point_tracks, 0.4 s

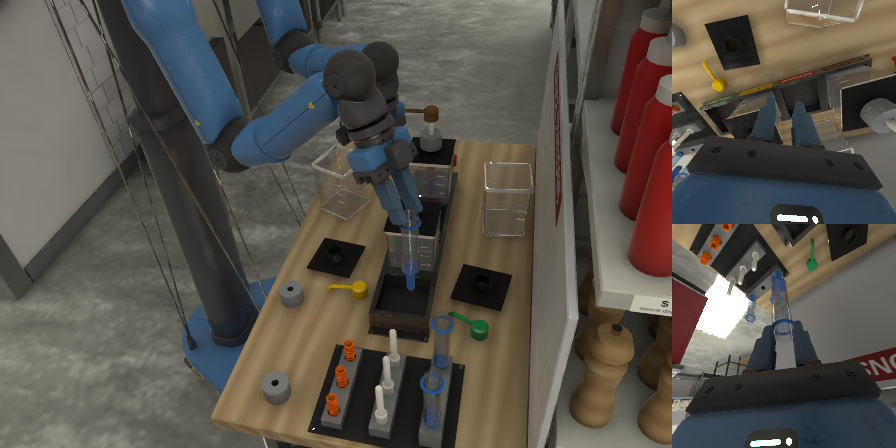R 108 -21 900, 40 85 34, 68 -52 51, 27. L 103 -135 1227, 10 76 65, 67 -53 52, 26. Base. Camera 920, -10 -75 -65
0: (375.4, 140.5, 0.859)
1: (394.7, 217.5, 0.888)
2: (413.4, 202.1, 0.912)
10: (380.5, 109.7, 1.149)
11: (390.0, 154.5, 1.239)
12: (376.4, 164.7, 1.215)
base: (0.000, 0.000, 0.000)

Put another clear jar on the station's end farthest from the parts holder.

0: (376.1, 102.9, 0.917)
1: (404.6, 169.7, 0.958)
2: (411.0, 158.7, 0.980)
10: (360.6, 96.8, 1.240)
11: (368.1, 138.1, 1.334)
12: (355.9, 147.7, 1.310)
